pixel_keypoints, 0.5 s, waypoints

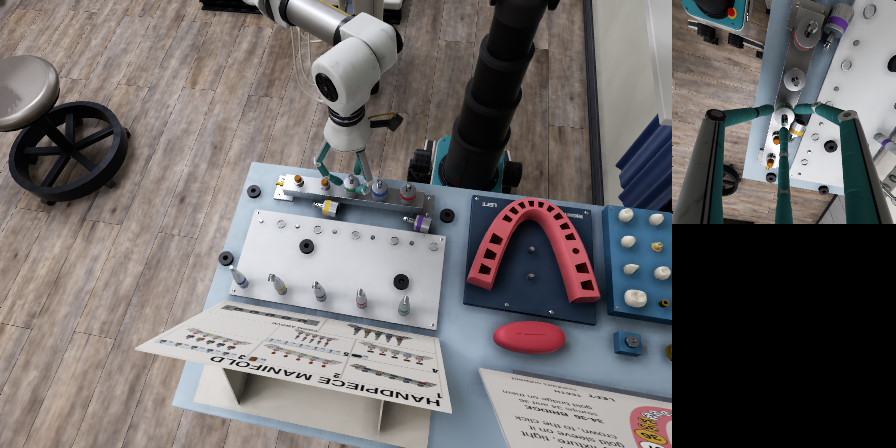R 32 -89 943, 7 45 89, -45 81 -38, 36, tips 0 -24 200, 21 12 200, -21 12 199. Base. Camera 868, -8 -45 -89

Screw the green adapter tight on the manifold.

R511381500504421501525447499t500500500i500499500m500500500 B500500500
